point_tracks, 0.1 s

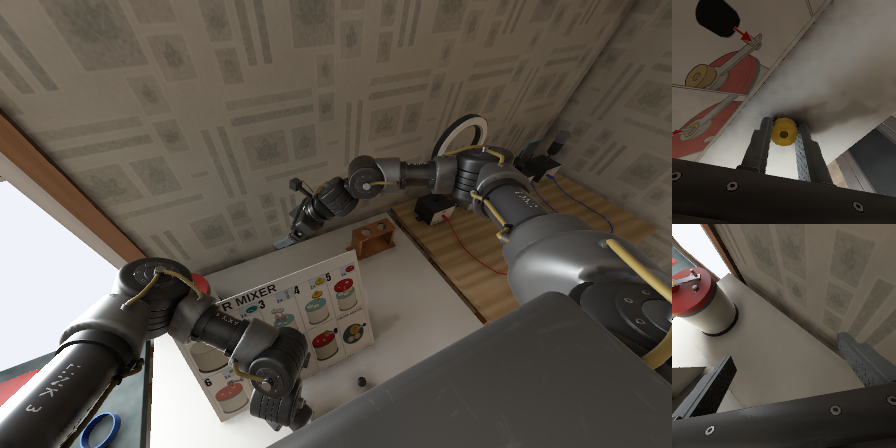R -141 12 692, -71 36 61, 20 -72 66, 110. L -104 444 579, 0 67 74, 80 44 -40, 25. Base. Camera 741, 0 -67 -74
0: (313.1, 210.9, 0.619)
1: (277.7, 244.8, 0.649)
2: (293.0, 211.5, 0.735)
10: (284.2, 401.3, 0.490)
11: (298.9, 414.6, 0.570)
12: (285.1, 400.5, 0.588)
base: (0.000, 0.000, 0.000)

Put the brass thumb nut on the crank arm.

10: (283.9, 401.1, 0.488)
11: (294.8, 410.5, 0.573)
12: (288.7, 404.2, 0.581)
